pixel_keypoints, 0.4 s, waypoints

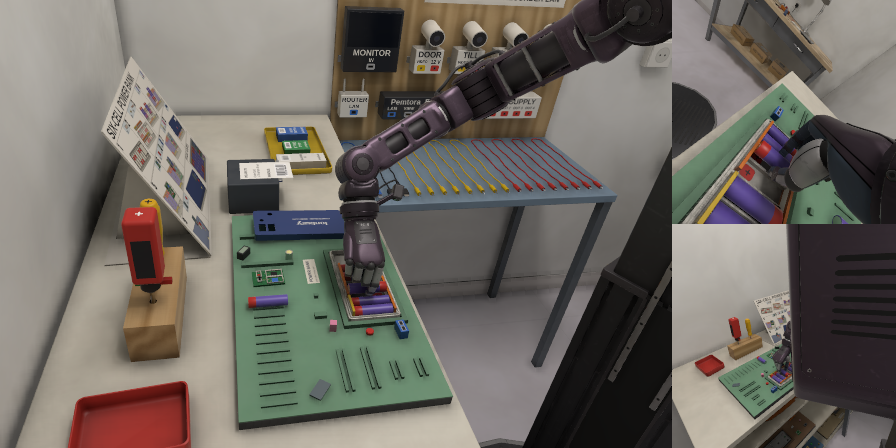R 53 105 859, -8 83 54, 20 55 -81, 5, tips 13 27 104, 13 53 105, 6 38 52, -8 36 47, -18 35 43. Base. Camera 603, 7 -83 -55

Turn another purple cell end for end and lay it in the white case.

R538502498528580501532597496t500497500i500502500m500500500r500499501l500500500 B500500500
